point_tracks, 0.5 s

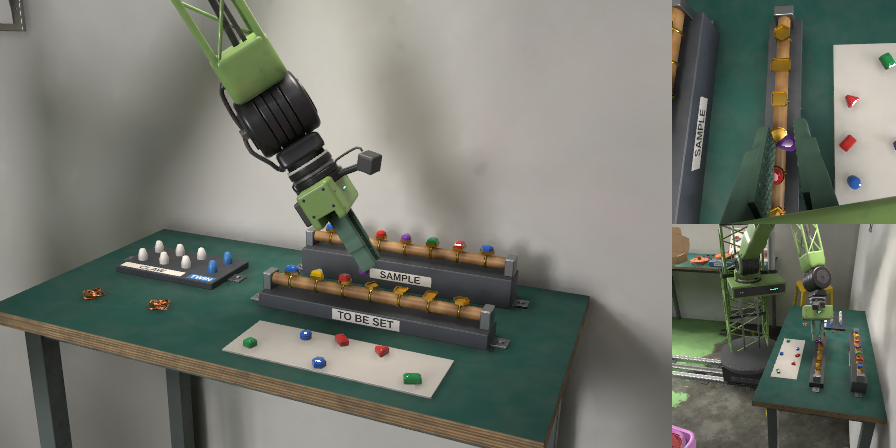R 50 58 978, 53 84 14, -18 27 -95, 20. Camera 432, 0 -95 -30
0: (325.2, 191.2, 0.962)
1: (373.8, 260.9, 0.997)
2: (370.1, 270.3, 0.960)

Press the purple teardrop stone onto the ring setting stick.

0: (333.9, 197.4, 0.989)
1: (382.1, 269.3, 0.999)
2: (377.0, 274.0, 0.982)
